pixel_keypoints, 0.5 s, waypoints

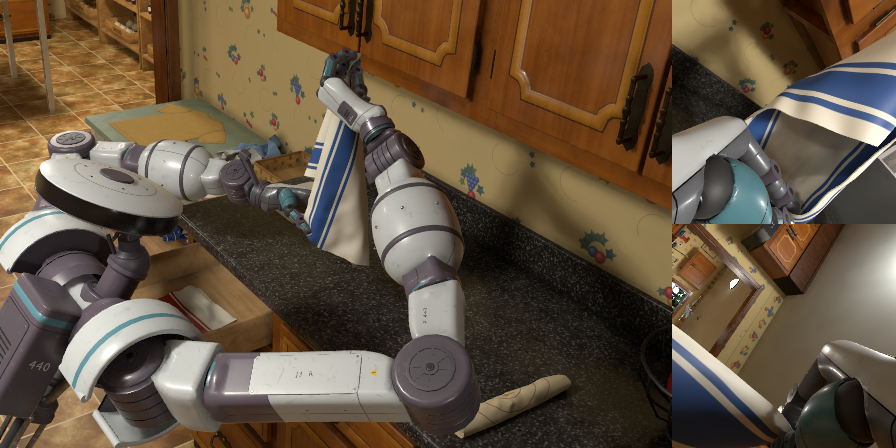R 26 -313 1541, 15 -77 62, -90 -36 -23, 0, tips 20 48 154, 30 62 155, 6 60 153. L -54 4 1724, 28 59 -76, -96 9 -28, 0, tips 18 -50 153, 31 -61 154, 5 -61 154. Base. Camera 1957, 6 -88 -47

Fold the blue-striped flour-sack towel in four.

R499319494517267499508261499t506537484i499476489m501492496 L455445507464495510472493510t508467485i497522489m502511494 B499500500
